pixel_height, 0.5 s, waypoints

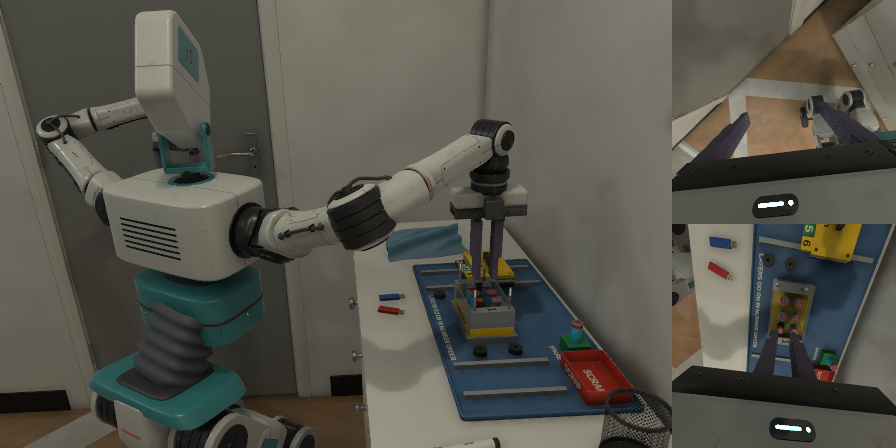R 258 473 916, 0 100 0, 100 0 2, 21. L -487 453 1522, 0 100 0, 86 0 -52, 128. Base. Camera 610, -2 37 93, 100 6 0

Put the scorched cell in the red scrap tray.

R479300076500500500500 L181186157 B500500500
